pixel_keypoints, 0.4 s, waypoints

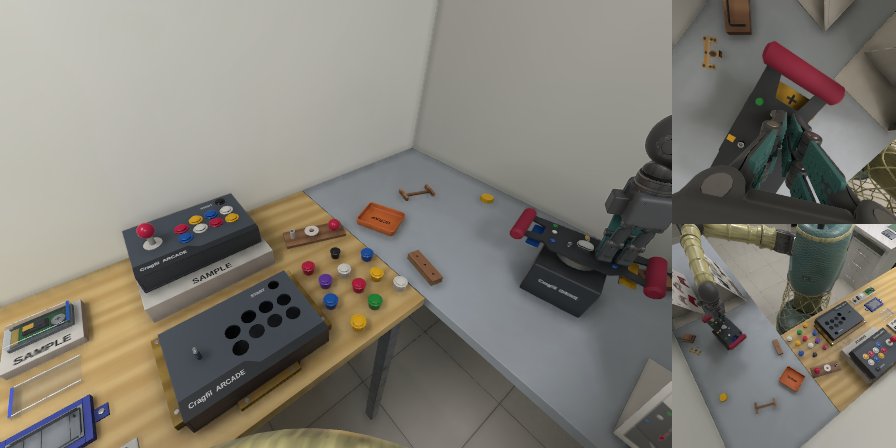R 547 56 581, 11 79 61, -46 58 -67, 7. Base. Camera 575, 0 -76 -65

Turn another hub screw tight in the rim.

R808466498778544479771549500 B500500500
